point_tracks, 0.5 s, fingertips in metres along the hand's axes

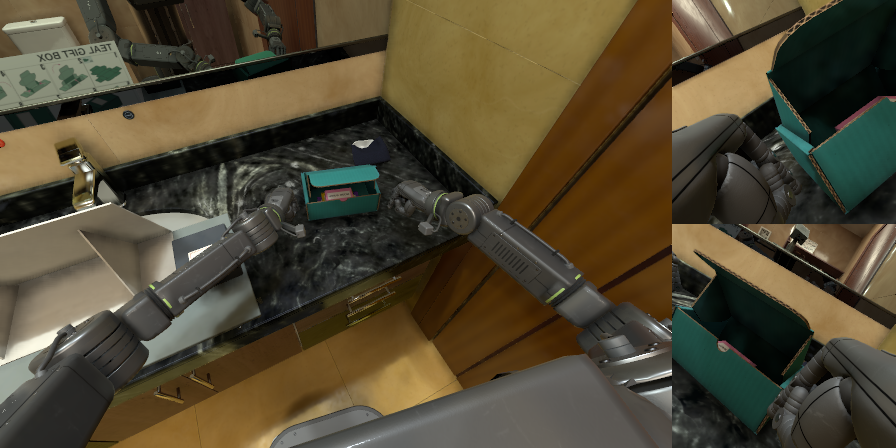R 139 -46 721, -42 33 85, -39 -91 16, 0, tips 18 37 68, 15 39 104, 5 36 63, -8 34 56, -18 32 50. L -104 -41 750, 24 21 95, 1 98 -22, 0, tips 18 -37 68, 15 -38 104, 5 -37 63, -8 -34 56, -19 -33 50. Base. Head -15 52. Camera 623, 0 -61 -79
0: (422.9, 183.3, 0.620)
1: (392.1, 208.2, 0.720)
2: (388.8, 201.1, 0.723)
3 thumb: (0.018, 0.037, 0.068)
4 index: (0.015, 0.039, 0.104)
5 middle: (0.005, 0.036, 0.063)
6 ring: (-0.008, 0.034, 0.056)
7 little: (-0.018, 0.032, 0.050)
10: (274.9, 192.9, 0.636)
11: (294.9, 210.9, 0.748)
12: (295.1, 203.5, 0.752)
13 thumb: (0.018, -0.037, 0.068)
14 index: (0.015, -0.038, 0.104)
15 middle: (0.005, -0.037, 0.063)
16 ring: (-0.008, -0.034, 0.056)
17 little: (-0.019, -0.033, 0.050)
base: (0.000, 0.000, 0.000)
head: (-0.263, 0.907)

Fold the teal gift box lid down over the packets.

0: (412.3, 167.5, 0.699)
1: (385.7, 192.2, 0.798)
2: (382.7, 185.8, 0.801)
4 index: (0.014, 0.040, 0.105)
7 little: (-0.019, 0.032, 0.051)
10: (276.5, 186.7, 0.658)
11: (295.1, 204.9, 0.770)
12: (295.0, 197.7, 0.775)
14 index: (0.015, -0.041, 0.105)
15 middle: (0.005, -0.036, 0.063)
17 little: (-0.019, -0.033, 0.051)
